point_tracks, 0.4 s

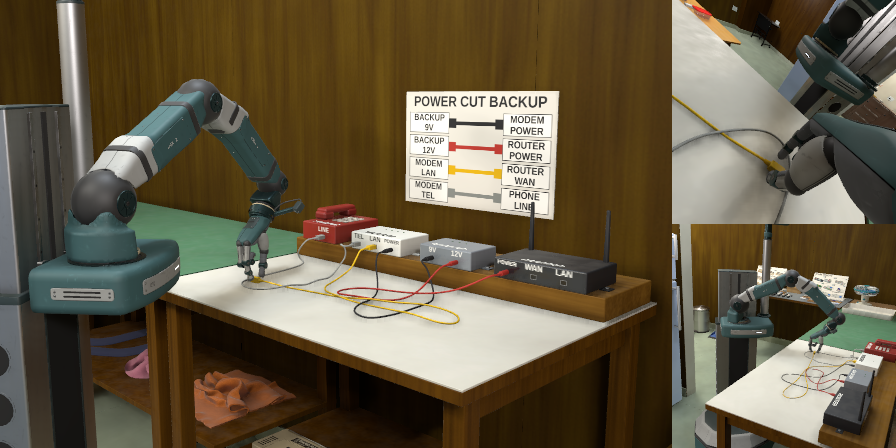R -192 118 1824, 11 99 10, -59 14 -80, 11, tips 15 28 125, 15 66 126, 7 44 75. Base. Camera 453, -1 -98 -17
0: (249.1, 222.8, 1.813)
1: (259.4, 271.1, 1.837)
2: (250.6, 273.6, 1.812)
3: (0.015, 0.028, 0.125)
4: (0.015, 0.066, 0.126)
5: (0.007, 0.044, 0.075)
base: (0.000, 0.000, 0.000)

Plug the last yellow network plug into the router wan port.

0: (249.2, 225.9, 1.814)
1: (258.6, 274.3, 1.836)
2: (251.7, 276.3, 1.816)
3: (0.015, 0.033, 0.125)
4: (0.015, 0.061, 0.126)
